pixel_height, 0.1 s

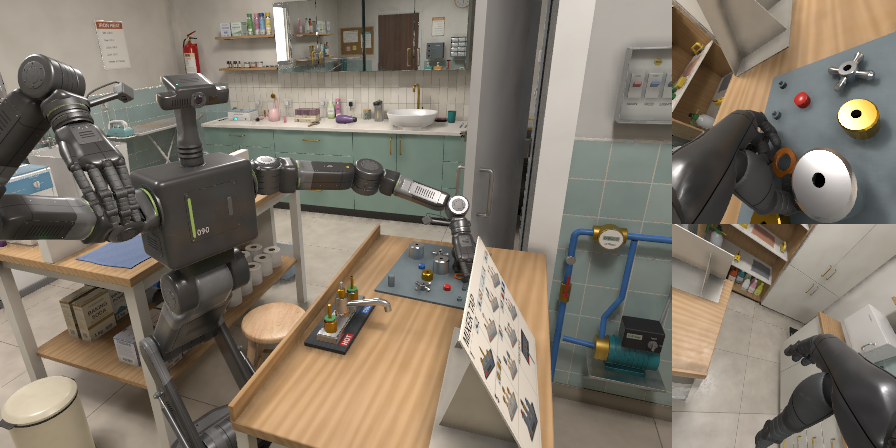R -367 238 698, 0 100 0, 72 0 -69, 96, tips 15 -12 123, 21 106 124, 4 106 125, -13 107 122, -28 104 102. L 357 699 1249, 0 100 -1, -9 1 100, 24, tips 17 -20 106, 17 -75 107, 6 -43 74, -10 -40 66, -22 -39 60. Base. Camera 703, -1 37 93, 100 4 0

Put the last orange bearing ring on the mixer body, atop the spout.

R115207465500500500500 L458279000501500500496t500498500i500504500m500500500r500500500l500500500 B500500500
